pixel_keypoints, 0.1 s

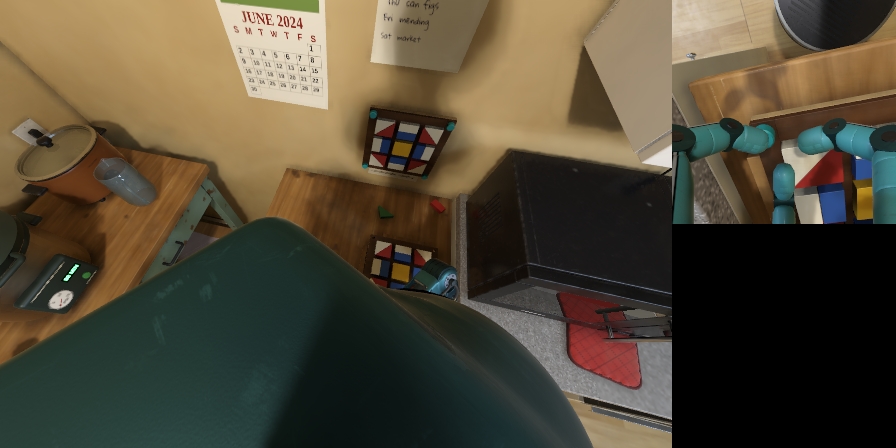R 296 282 757, 1 46 89, -57 -73 38, 28, tips 0 -23 136, 19 11 135, -19 11 136. Base. Head 54 62. Camera 846, 0 -46 -89

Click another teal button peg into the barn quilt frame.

R588612498582632497568612499t500498500i503501501m497501500 B500500500
